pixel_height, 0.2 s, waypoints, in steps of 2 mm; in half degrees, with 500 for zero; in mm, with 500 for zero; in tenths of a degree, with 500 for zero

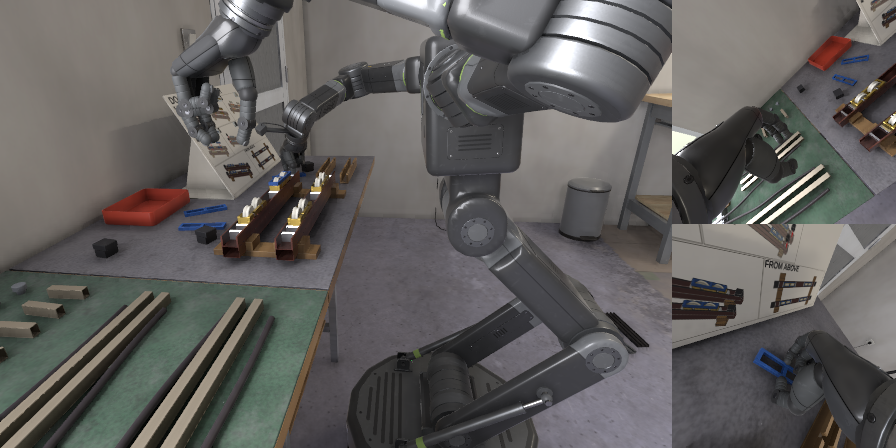R -151 345 1197, 0 100 0, -33 0 94, 10, tips 18 28 107, 18 64 108, 6 43 69, -10 40 61, -21 40 55. L -146 90 529, 0 100 1, 95 0 -33, 33, tips 15 -23 124, 24 -71 125, 6 -71 125, -10 -40 66, -22 -39 60. Base. Camera 1196, -1 38 92, 100 3 0

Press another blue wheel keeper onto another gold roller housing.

R285167445500501499490t500502499i501496499m500500498r500501497l500501498 L225133553500499499501t500501500i500500500m500499500r500500500l500500500 B500500500
